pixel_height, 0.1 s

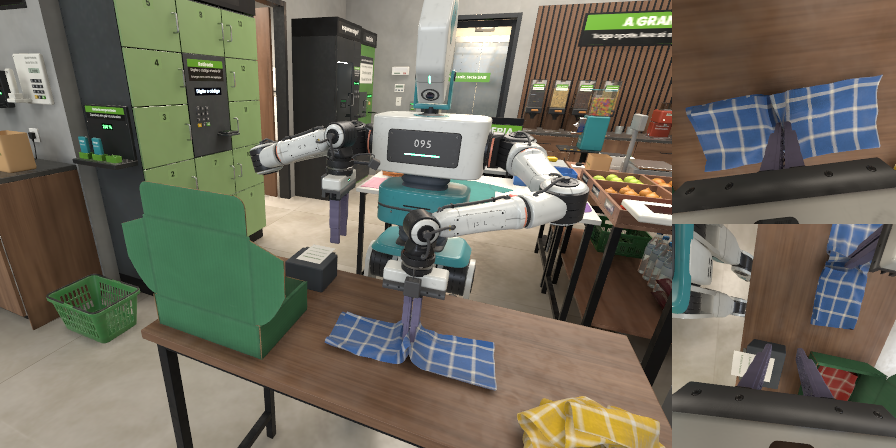R 15 375 882, 0 100 0, -33 0 -94, 45. L 176 524 668, 0 100 0, 93 0 -36, 3. Base. Camera 558, 1 36 93, 100 -2 0

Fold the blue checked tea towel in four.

R338234182 L409327050500500500499 B500500500
